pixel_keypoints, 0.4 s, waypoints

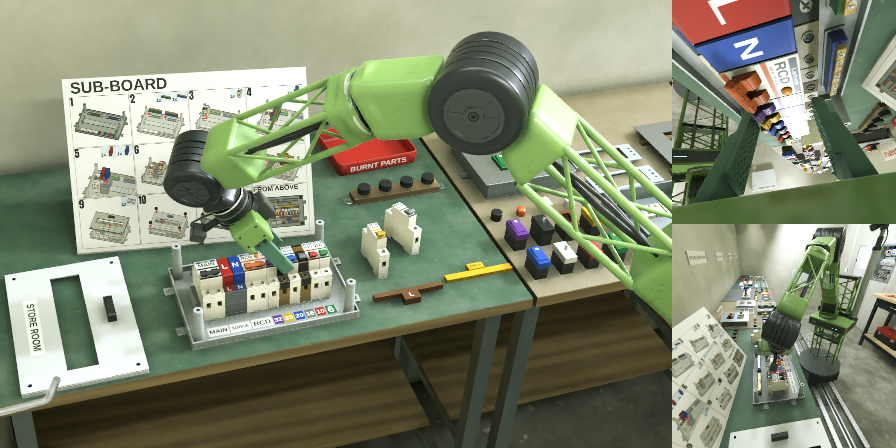R -89 53 1696, 49 56 67, -33 -59 73, 56. Base. Camera 1165, 5 -79 -61

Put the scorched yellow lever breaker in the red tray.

R406485500451566502440527499 B500500500
